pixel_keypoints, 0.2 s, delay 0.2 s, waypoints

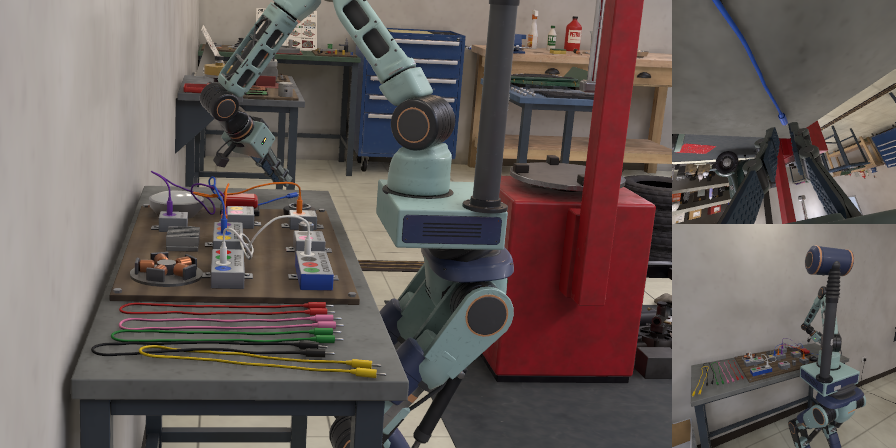R -132 -111 2323, 42 54 73, -77 -21 60, 18. Base. Camera 548, 5 -97 -25

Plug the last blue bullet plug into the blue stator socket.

R429402515458448514446444514 B500500500
